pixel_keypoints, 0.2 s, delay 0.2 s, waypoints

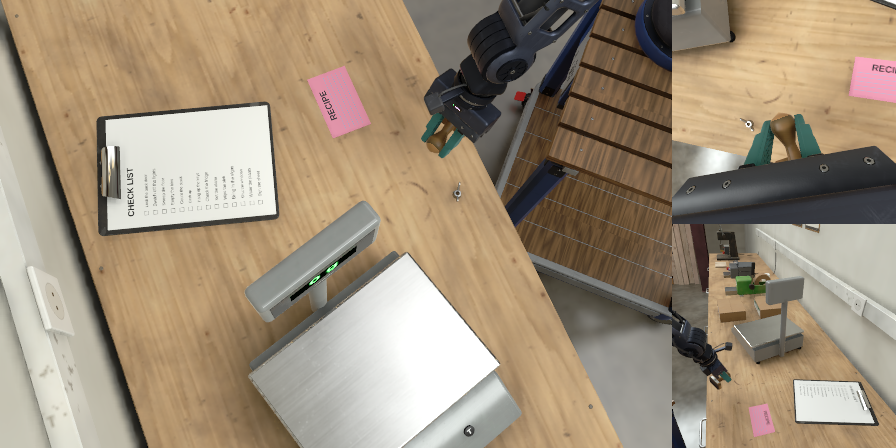R 172 -139 1206, -30 52 80, -70 -69 18, 30. Camera 2115, 1 -26 -97

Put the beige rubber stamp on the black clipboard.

R563315495542396496526366496
